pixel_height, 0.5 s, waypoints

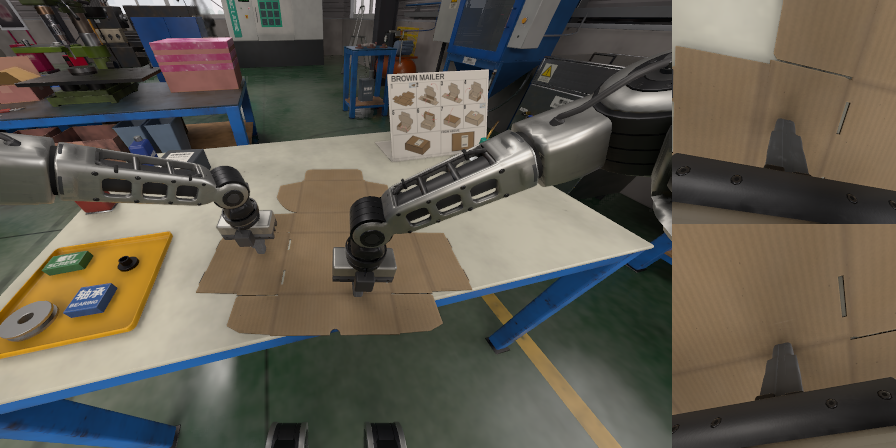R 47 433 257, -2 100 5, 100 2 0, 0. L -191 432 376, 2 99 16, 100 -2 0, 0. Base. Head 0 43. Camera 449, 0 68 73, 100 0 0

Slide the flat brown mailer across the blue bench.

R359286040499491497501 L258244030497500497501 B500500500 E501500
